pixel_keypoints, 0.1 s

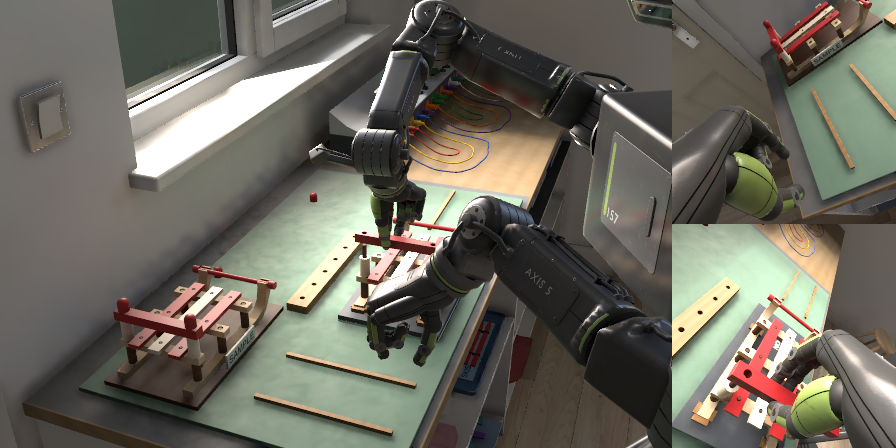R 89 22 1267, 1 89 46, 38 -43 82, 13, tips 14 32 124, 24 60 125, 6 60 125, -10 43 56, -22 42 51. L 82 161 943, 2 89 46, 95 12 -28, 17, tips 15 -24 124, 15 -70 126, 6 -44 74, -10 -40 66, -21 -40 59. Base. Camera 763, -2 -89 -46

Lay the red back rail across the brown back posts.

R552423501549525505554516497t502516495i498491497m500492497r500500500l500500500 L565567500580693499547686501t500500500i500500500m500500500r500499500l500500500 B500500500
